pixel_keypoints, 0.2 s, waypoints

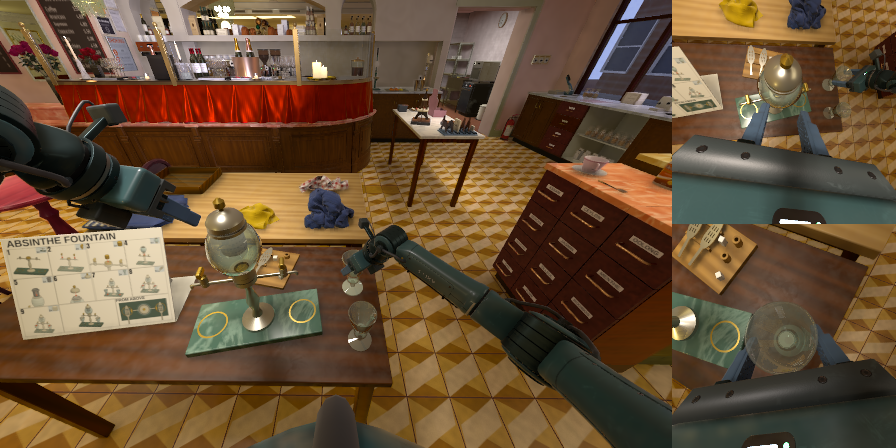R 58 128 707, -33 43 84, 79 -36 49, 72. L -258 -13 378, 15 32 93, 97 15 -21, 40. Base. Head 0 36. Camera 1439, 0 -81 -59

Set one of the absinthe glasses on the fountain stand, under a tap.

R526554448496586445516563452 L262433499 B500500500
